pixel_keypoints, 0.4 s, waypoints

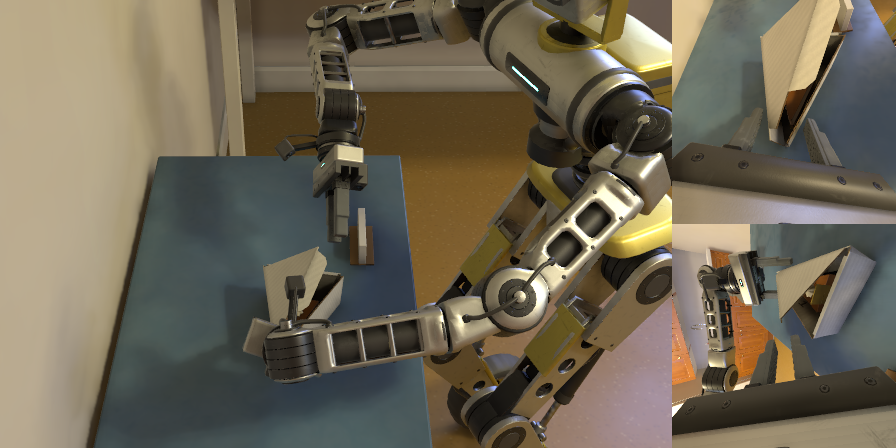R 2 12 1470, 0 94 -33, -33 31 89, 20. L -78 171 1414, -11 3 99, 94 34 9, 56. Base. Camera 1835, 0 -77 -63

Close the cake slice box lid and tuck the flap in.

R494439488495543487486554487 L451684500471685500422659500 B500500500
